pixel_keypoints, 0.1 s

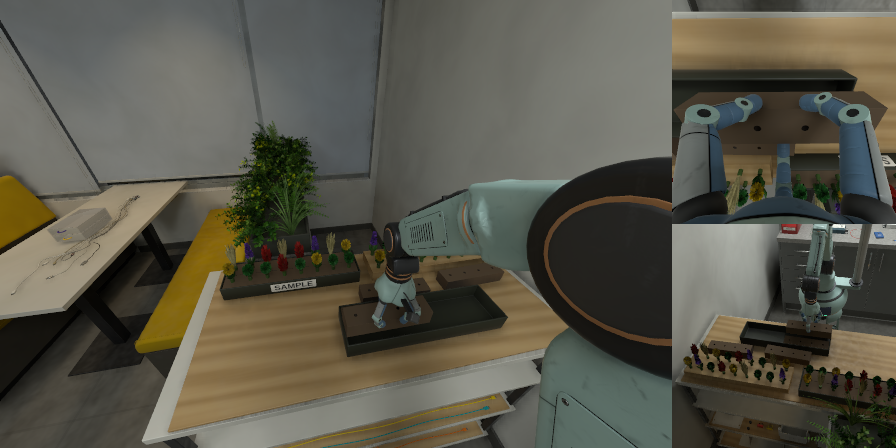R 141 242 595, -1 84 54, -94 -19 28, 63, tips 0 -36 145, 28 12 145, -45 25 147. Base. Camera 660, 0 -84 -54

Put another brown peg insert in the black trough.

R563592504570644506543633500t500503499i491500498m513494499 B500500500
